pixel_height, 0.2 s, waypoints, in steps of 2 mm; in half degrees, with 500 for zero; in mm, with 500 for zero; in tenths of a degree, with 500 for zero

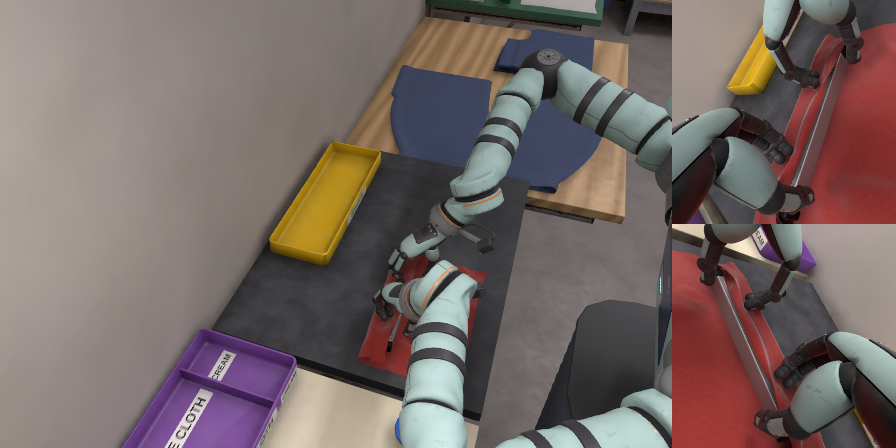R 130 800 712, 0 100 0, -99 0 -15, 34, tips 13 16 104, 18 63 105, 4 62 105. L 91 799 604, 0 100 0, 62 0 -79, 34, tips 13 -16 105, 17 -62 105, 4 -63 106. Base. Camera 1695, -1 68 73, 100 2 0

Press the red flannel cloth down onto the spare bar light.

R417276447500500500501t500500500i500500500m500500500 L401322447500499500499t500500500i500500500 B500500500
